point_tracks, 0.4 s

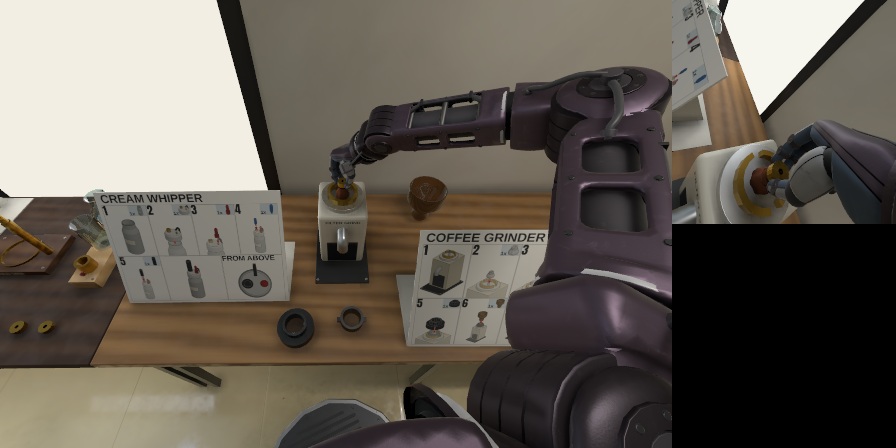R 16 -100 641, 1 63 78, -59 -62 51, 15, tips 12 25 104, 21 52 106, 5 53 105, -8 36 47, -18 35 43. Base. Head -22 51. Camera 702, 0 -62 -78
0: (342.8, 135.0, 0.548)
1: (346.5, 184.4, 0.632)
2: (337.4, 176.2, 0.650)
3: (0.012, 0.025, 0.104)
4: (0.021, 0.052, 0.106)
5: (0.005, 0.053, 0.105)
6: (-0.008, 0.036, 0.047)
7: (-0.018, 0.035, 0.043)
base: (0.000, 0.000, 0.000)
head: (-0.381, 0.894)

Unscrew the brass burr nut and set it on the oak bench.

0: (342.5, 134.9, 0.548)
1: (345.7, 180.9, 0.639)
2: (337.6, 179.0, 0.644)
3: (0.017, 0.050, 0.094)
4: (0.018, 0.037, 0.101)
5: (0.005, 0.043, 0.100)
6: (-0.008, 0.035, 0.047)
